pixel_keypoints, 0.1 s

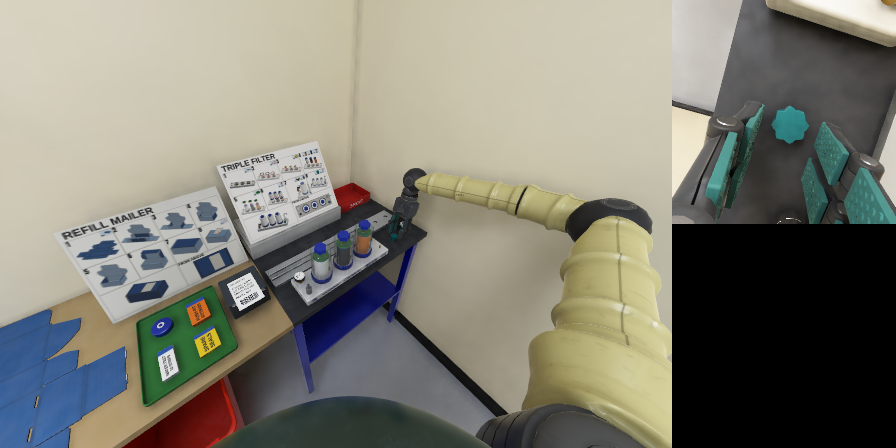R 262 29 953, -14 83 53, -61 -49 62, 42. Base. Head -16 39. Camera 1465, 0 -78 -63

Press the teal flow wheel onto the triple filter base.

R568476510565518510554506509 B500500500
